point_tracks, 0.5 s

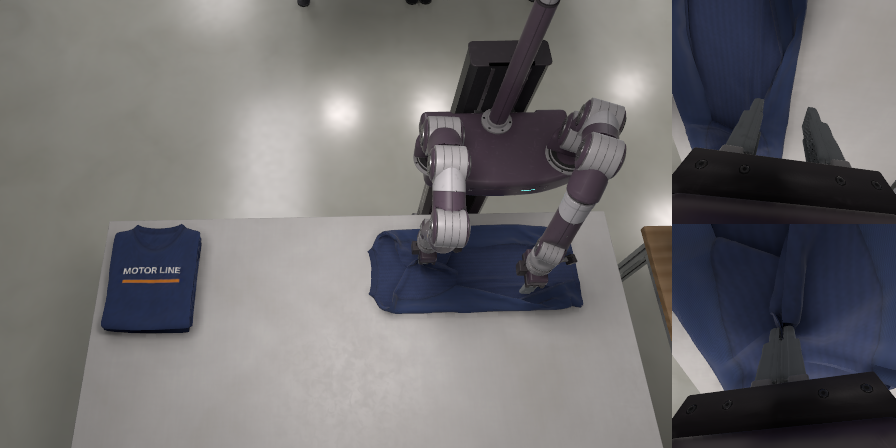R 279 113 1810, 1 43 90, 2 90 -43, 3. L 537 162 1603, 1 44 90, -5 90 -44, 47. Base. Camera 1732, -1 -43 -90
0: (426.9, 243.5, 1.702)
1: (421.5, 254.9, 1.815)
2: (422.1, 261.5, 1.805)
10: (536.6, 264.3, 1.495)
11: (524.7, 291.1, 1.588)
12: (522.4, 269.1, 1.617)
base: (0.000, 0.000, 0.000)

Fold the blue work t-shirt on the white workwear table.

0: (426.5, 240.1, 1.712)
1: (421.1, 252.8, 1.823)
2: (421.7, 258.5, 1.815)
10: (536.7, 264.2, 1.495)
11: (524.8, 291.1, 1.588)
12: (522.4, 269.0, 1.617)
